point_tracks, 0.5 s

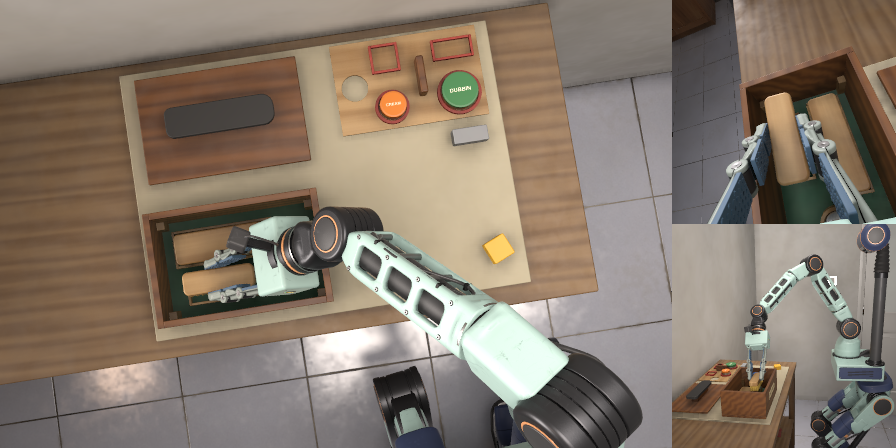R -165 77 1262, -63 23 74, -16 -97 17, 33. Base. Camera 1406, 1 -8 -100
0: (268.7, 260.1, 1.174)
1: (222.7, 295.0, 1.258)
2: (217.6, 259.0, 1.267)
base: (0.000, 0.000, 0.000)

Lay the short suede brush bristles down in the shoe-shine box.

0: (268.3, 262.0, 1.229)
1: (222.2, 284.7, 1.315)
2: (220.3, 271.5, 1.318)
